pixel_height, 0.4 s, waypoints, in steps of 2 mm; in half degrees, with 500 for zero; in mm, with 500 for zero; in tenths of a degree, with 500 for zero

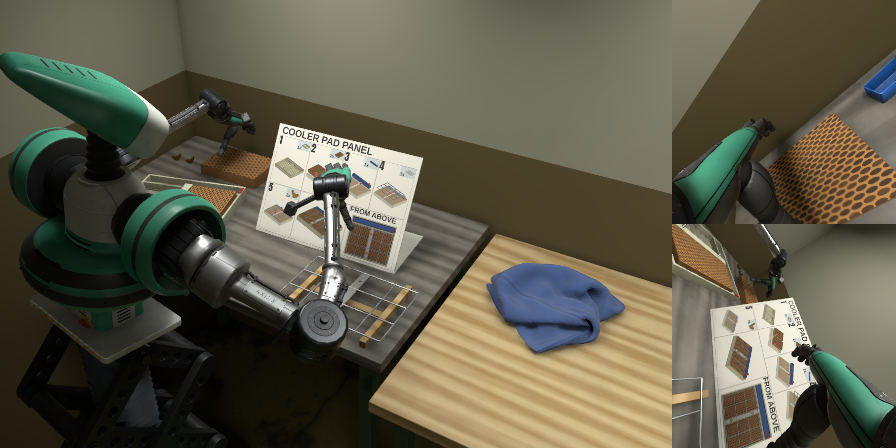R 7 892 1416, 34 86 37, -29 -28 92, 96, tips 15 -33 109, 21 127 110, 4 128 111, -12 128 107, -30 122 87. L -318 1014 1952, -14 99 7, -48 0 -88, 96, tips 15 36 106, 21 -129 107, 4 -130 108, -13 -131 105, -30 -123 86. Base. Camera 1923, 0 56 83, 100 1 0

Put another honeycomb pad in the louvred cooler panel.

R341203515t500499499i500501499m500500500r500500500l500501499 L239155439500502500500t500500500i500500500m500500500l499498498 B500500500
